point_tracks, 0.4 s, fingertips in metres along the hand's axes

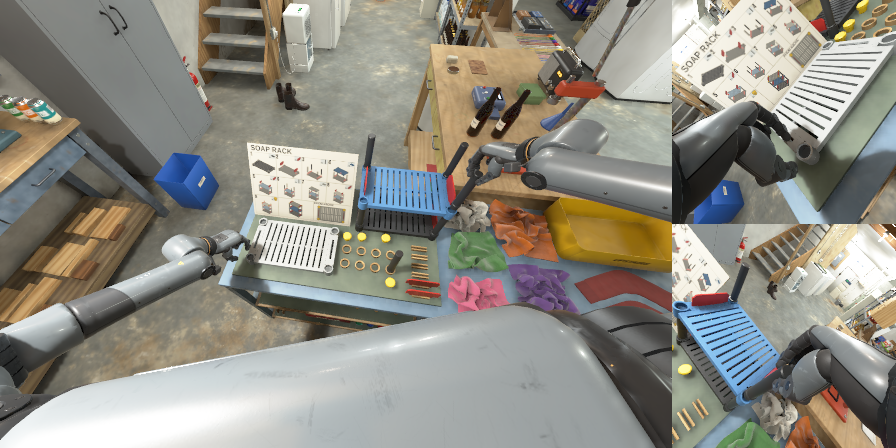R 390 -131 635, -1 50 86, -21 -85 49, 15, tips 17 32 123, 25 63 125, 6 63 125, -13 42 57. L -340 100 814, -1 51 86, -48 75 -45, 19, tips 16 -22 123, 26 -71 125, 6 -44 75, -13 -40 66. Base. Head -10 59. Camera 855, 0 -52 -86
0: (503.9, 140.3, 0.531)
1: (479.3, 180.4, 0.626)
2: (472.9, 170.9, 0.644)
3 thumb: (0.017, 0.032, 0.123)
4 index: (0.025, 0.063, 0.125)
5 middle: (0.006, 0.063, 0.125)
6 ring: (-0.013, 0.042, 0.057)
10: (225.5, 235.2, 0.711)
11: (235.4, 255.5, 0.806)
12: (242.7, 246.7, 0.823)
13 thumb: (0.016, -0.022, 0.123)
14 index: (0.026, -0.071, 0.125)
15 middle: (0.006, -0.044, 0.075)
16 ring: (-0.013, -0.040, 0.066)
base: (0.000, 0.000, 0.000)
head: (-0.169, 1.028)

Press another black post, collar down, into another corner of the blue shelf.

0: (502.5, 142.5, 0.538)
1: (477.2, 179.8, 0.636)
2: (473.5, 174.4, 0.646)
3 thumb: (0.021, 0.065, 0.108)
4 index: (0.024, 0.045, 0.118)
5 middle: (0.006, 0.045, 0.116)
6 ring: (-0.013, 0.041, 0.058)
10: (225.3, 235.3, 0.712)
11: (235.3, 255.5, 0.806)
12: (242.6, 246.7, 0.823)
14 index: (0.025, -0.072, 0.125)
head: (-0.166, 1.026)
